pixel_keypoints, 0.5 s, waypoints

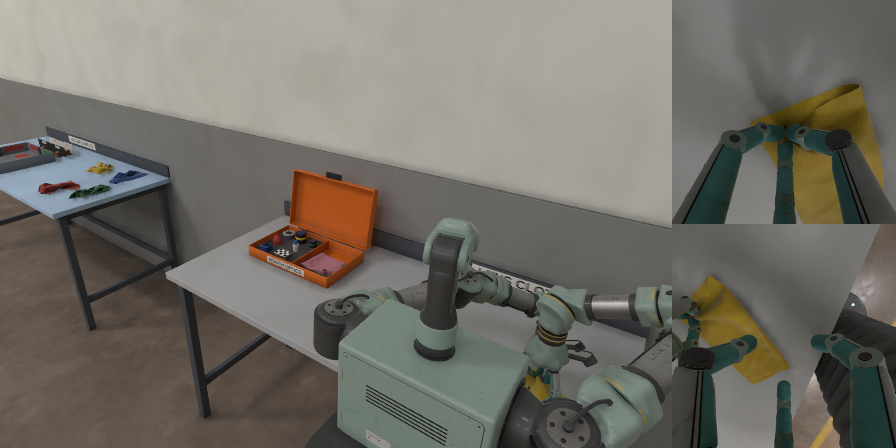R 490 396 1094, -1 90 44, -80 25 -54, 70, tips 0 -43 147, 37 21 147, -37 21 147. L 585 434 1298, 7 87 49, 35 44 -82, 2, tips 0 11 144, 8 -4 143, -7 -3 142. Base. Camera 966, 1 -90 -43

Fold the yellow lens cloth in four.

R710684500t500500500i499500500m500500500 L708675504706727499696712510t500509502i509494503m490493504 B500500500
